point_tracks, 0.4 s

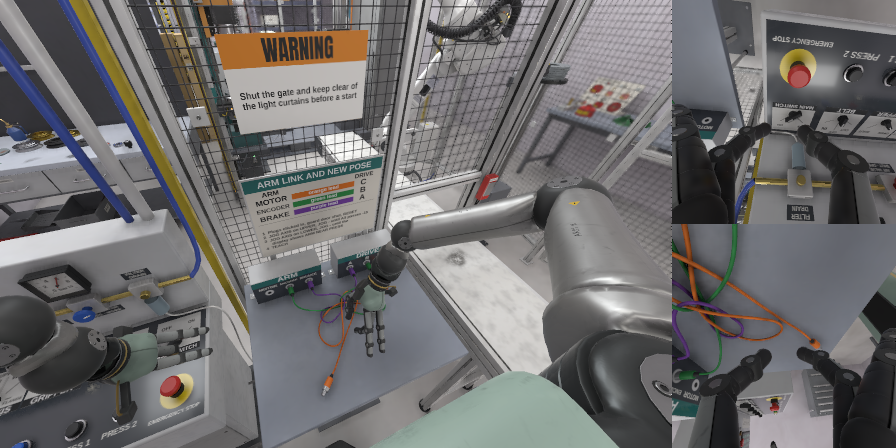R 51 283 701, -39 84 38, 47 53 -70, 28, tips 0 -24 145, 23 103 129, 0 23 146, -23 103 129. L -383 290 517, -13 49 86, -93 25 -28, 30, tips 0 25 145, 23 -101 131, 0 -23 147, -23 -99 132. Base. Head -22 42. Camera 1643, 0 -74 -67
0: (371.0, 290.3, 0.655)
1: (348.5, 313.9, 0.718)
2: (357.2, 327.6, 0.684)
3: (0.000, -0.024, 0.145)
4: (0.023, 0.103, 0.129)
5: (0.000, 0.023, 0.146)
6: (-0.023, 0.103, 0.129)
10: (120.4, 358.0, 0.413)
11: (142.8, 363.2, 0.510)
12: (169.0, 353.7, 0.524)
13: (0.000, 0.025, 0.145)
14: (0.023, -0.101, 0.131)
15: (0.000, -0.023, 0.147)
16: (-0.023, -0.099, 0.132)
base: (0.000, 0.000, 0.000)
head: (-0.387, 0.733)

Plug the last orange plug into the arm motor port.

0: (361.9, 299.8, 0.640)
1: (340.7, 327.6, 0.692)
2: (353.3, 339.7, 0.665)
3: (0.000, -0.025, 0.145)
4: (0.023, 0.102, 0.130)
5: (0.000, 0.022, 0.146)
10: (120.2, 358.2, 0.413)
11: (142.7, 363.3, 0.510)
12: (169.0, 353.8, 0.524)
14: (0.023, -0.103, 0.129)
15: (0.000, -0.022, 0.146)
16: (-0.023, -0.103, 0.128)
head: (-0.385, 0.733)
